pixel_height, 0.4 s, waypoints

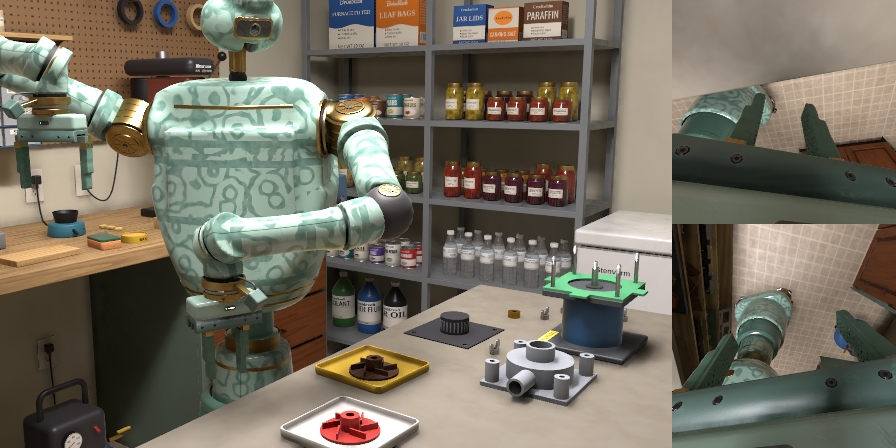R -503 161 1338, 0 100 0, -98 0 20, 110. L -179 439 1147, -1 100 2, -87 1 -50, 42. Base. Camera 493, 0 18 98, 100 0 0

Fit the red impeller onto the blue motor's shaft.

R055181332 L234367058500500500503
